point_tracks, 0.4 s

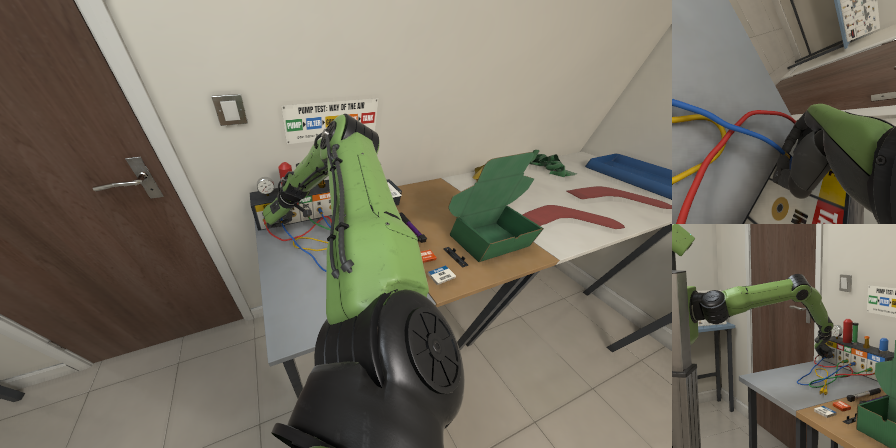R -203 -2 837, 2 31 95, -92 38 -10, 0, tips 18 35 106, 19 55 107, 7 44 74, -10 40 65. Base. Head -69 40. Camera 572, 0 -77 -64
0: (271.5, 210.9, 0.723)
1: (283.3, 221.5, 0.838)
2: (278.2, 223.5, 0.836)
3: (0.018, 0.035, 0.106)
4: (0.019, 0.055, 0.107)
5: (0.007, 0.044, 0.074)
6: (-0.010, 0.040, 0.065)
base: (0.000, 0.000, 0.000)
head: (-1.199, 0.700)

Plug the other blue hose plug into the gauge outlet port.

0: (269.1, 208.3, 0.729)
1: (282.4, 218.0, 0.845)
2: (277.4, 220.2, 0.843)
3: (0.019, 0.051, 0.097)
4: (0.022, 0.039, 0.097)
5: (0.007, 0.044, 0.068)
6: (-0.010, 0.040, 0.060)
